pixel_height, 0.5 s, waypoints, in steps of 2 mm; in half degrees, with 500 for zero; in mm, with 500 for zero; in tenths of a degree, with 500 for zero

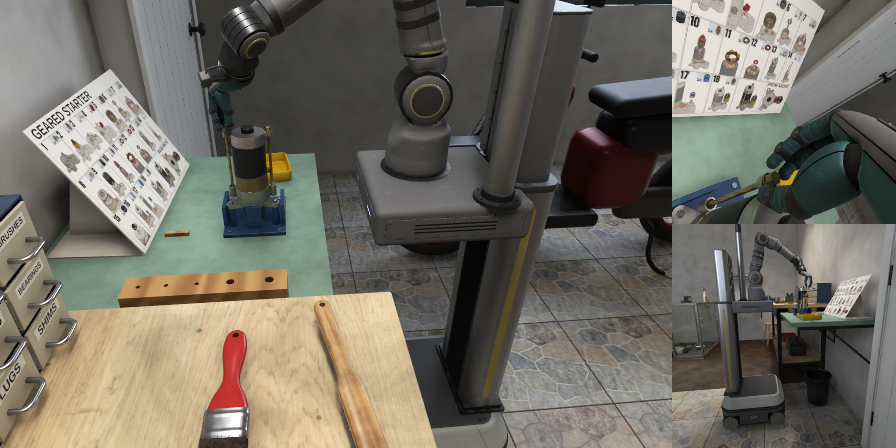R -219 335 900, 1 100 0, -58 0 81, 14, tips 13 26 104, 20 53 106, 5 53 105. Base. Camera 1379, 0 53 85, 100 0 0

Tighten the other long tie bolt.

R225126522499393500499t500500500i500500500m500499500 B500500500
